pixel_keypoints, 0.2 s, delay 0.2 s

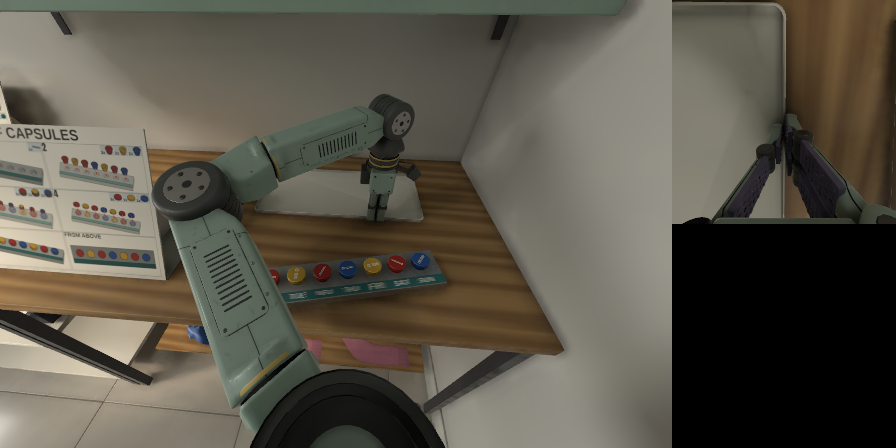R 104 -28 631, 0 72 70, -9 70 -71, 3. Base. Head 6 45. Camera 1247, 0 -71 -70

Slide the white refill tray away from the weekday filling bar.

R525406567522460554523466564
